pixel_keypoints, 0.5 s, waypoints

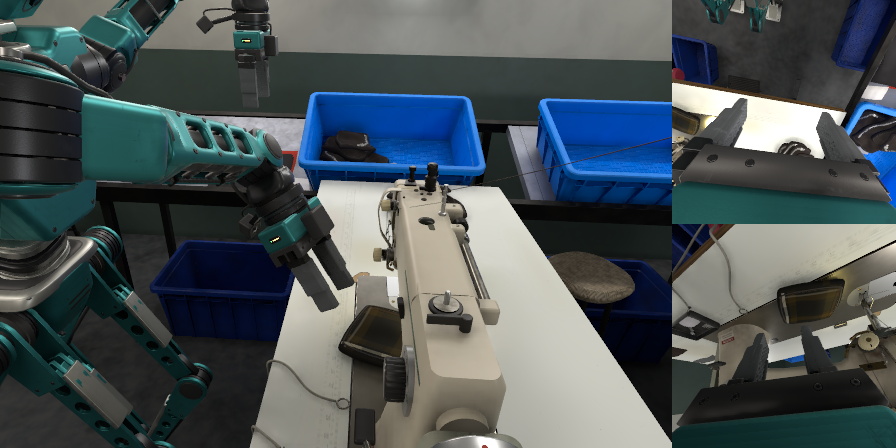R -2 91 600, 50 85 17, 40 -41 82, 45. L -160 -258 880, -1 89 46, 7 -46 88, 94. Camera 468, 1 -89 -46

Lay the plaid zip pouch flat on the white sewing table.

R456506514493632508513596500 L416212500
